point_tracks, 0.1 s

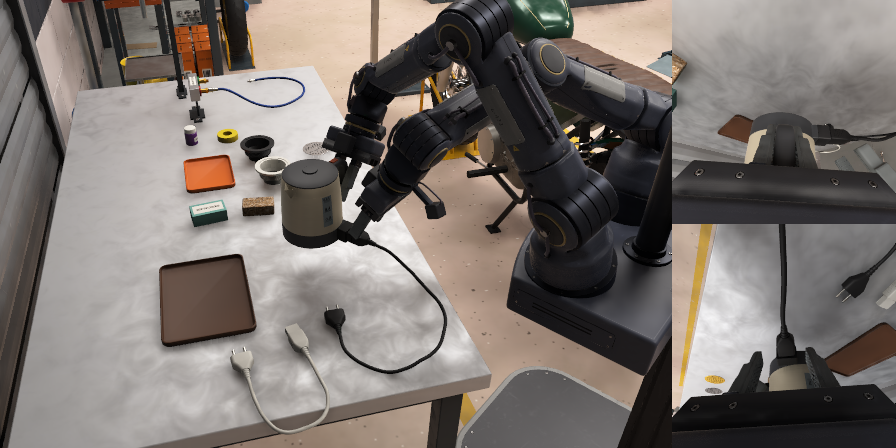R 57 -3 1170, -34 56 75, -62 47 -63, 55. L 1 -61 1267, -35 93 10, 79 35 -51, 20. Camera 1661, -2 -81 -58
0: (393.3, 181.1, 1.080)
1: (378.1, 212.1, 1.194)
2: (353.7, 231.5, 1.147)
10: (356.8, 134.0, 1.255)
11: (343.4, 195.0, 1.257)
12: (327.4, 188.5, 1.277)

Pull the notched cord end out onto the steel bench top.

0: (392.8, 181.5, 1.079)
1: (377.3, 212.5, 1.193)
2: (353.0, 231.8, 1.146)
10: (357.1, 133.4, 1.256)
11: (339.4, 192.7, 1.261)
12: (331.3, 189.4, 1.272)
